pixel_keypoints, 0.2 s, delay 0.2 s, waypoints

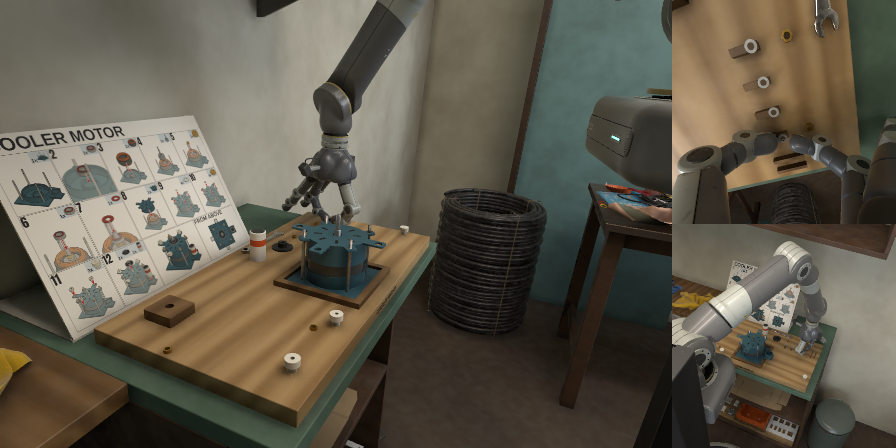R -14 -5 1027, -6 94 34, -71 -28 64, 12, tips 0 -19 158, 30 123 158, 0 16 160, -30 123 159. Camera 379, 6 -94 -34

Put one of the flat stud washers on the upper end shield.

R496421500497497503490494497t500505500i500502498m500495500r500502498
